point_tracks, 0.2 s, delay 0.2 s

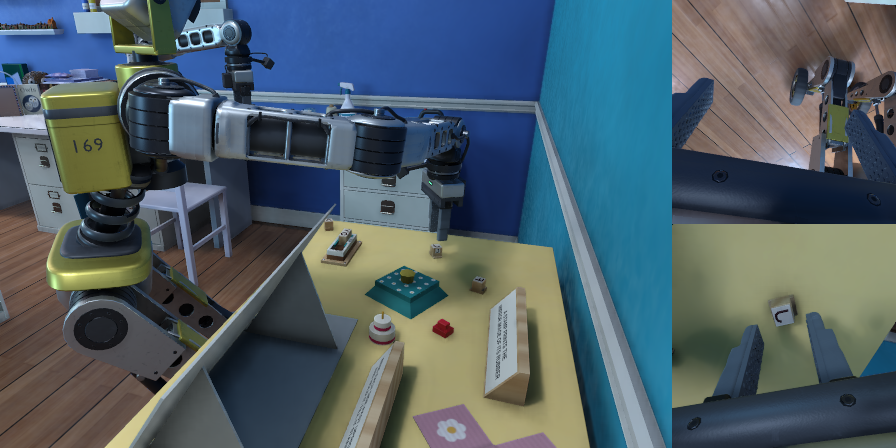R 216 14 979, 1 92 39, -17 -39 91, 37. L -248 -289 1242, 1 92 39, 37 36 -86, 110. Base. Camera 459, -1 -92 -39
0: (441.6, 175.1, 0.932)
1: (442.2, 235.0, 0.953)
2: (432.1, 224.3, 1.005)
10: (238.5, 68.7, 1.195)
11: (247.7, 119.6, 1.187)
12: (238.1, 111.8, 1.298)
base: (0.000, 0.000, 0.000)

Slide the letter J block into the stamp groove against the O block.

0: (441.2, 177.4, 0.933)
1: (441.9, 237.1, 0.955)
2: (431.7, 226.3, 1.006)
10: (238.5, 68.7, 1.195)
11: (247.7, 119.6, 1.187)
12: (238.0, 111.8, 1.298)
